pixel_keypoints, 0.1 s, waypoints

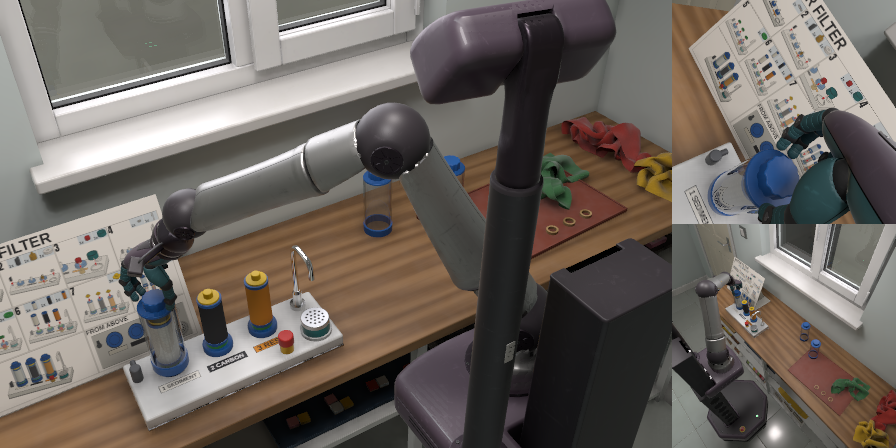R -319 129 1265, 6 80 60, -88 -25 42, 56, tips 15 11 124, 24 82 125, 6 82 125, -10 41 65, -21 39 59. Base. Camera 1868, -4 -79 -61

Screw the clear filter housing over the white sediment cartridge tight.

R302527499340602514294612485t500500500i500500500m500500500r500500501l500500500 B500500500
